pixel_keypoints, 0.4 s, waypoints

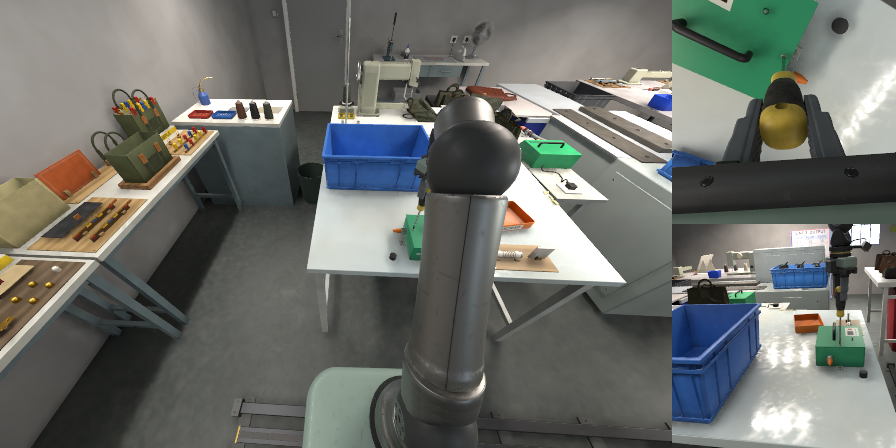R 288 -100 718, 1 70 72, -88 34 -32, 31. Base. Camera 705, 0 -69 -72

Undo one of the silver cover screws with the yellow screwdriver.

R600405502588449510588460495 B500500500
